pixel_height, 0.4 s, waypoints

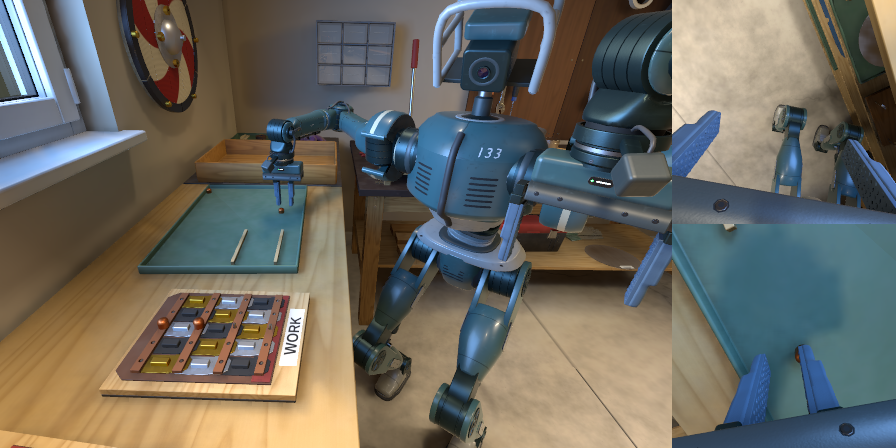R -145 401 920, 1 100 0, -99 1 10, 27. L 256 204 299, 0 100 0, -76 0 64, 110. Base. Camera 455, 1 46 89, 100 -2 0

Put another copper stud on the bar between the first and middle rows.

R284200054 L564268250500500500500 B460459549
